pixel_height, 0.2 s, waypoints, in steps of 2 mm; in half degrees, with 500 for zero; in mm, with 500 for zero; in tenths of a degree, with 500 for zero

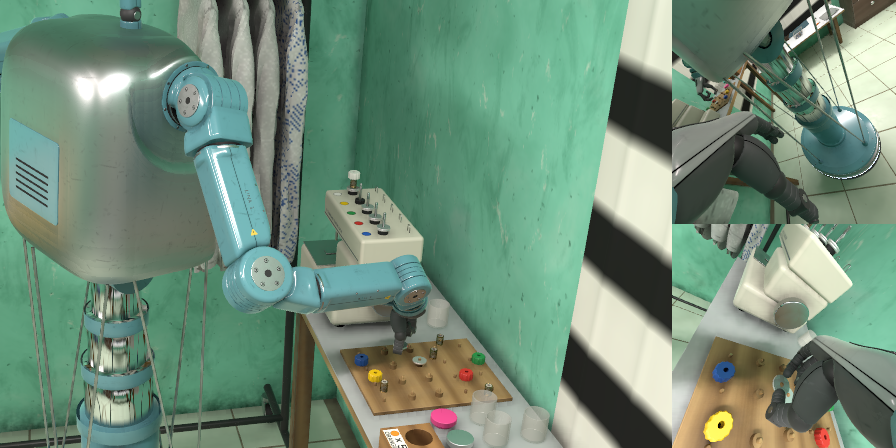R 186 941 1612, 1 100 0, 26 0 97, 11, tips 17 28 107, 18 64 108, 7 44 67. L -458 923 1982, -6 100 6, -62 -9 78, 96, tips 15 12 123, 21 -106 124, 4 -106 125. Base. Camera 1752, 3 40 92, 100 -6 0

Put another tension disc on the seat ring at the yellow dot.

R407321427501505501489t500504498i500494497m500500498 L103238414 B500500500
